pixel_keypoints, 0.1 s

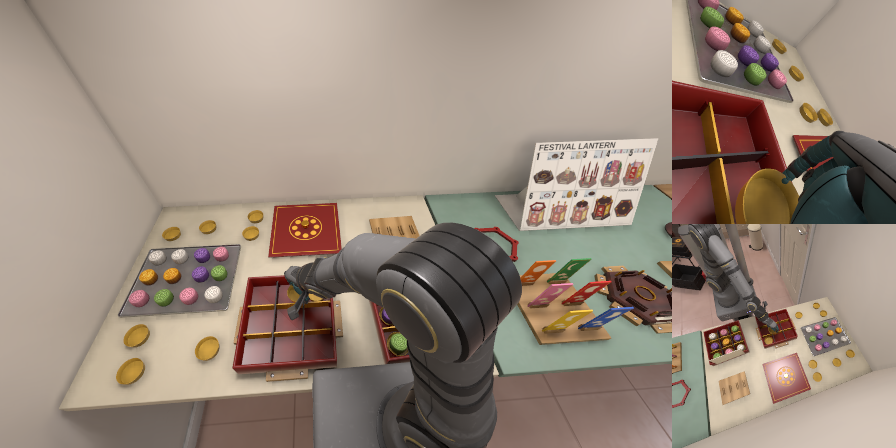R -98 174 700, 0 67 74, -64 -57 52, 35, tips 13 6 104, 12 71 105, 5 37 57. Base. Head -5 48. Camera 732, 0 -68 -74

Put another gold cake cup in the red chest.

R444588481457631490447616476t500505500i500496500m500500500 B500500500 E499500
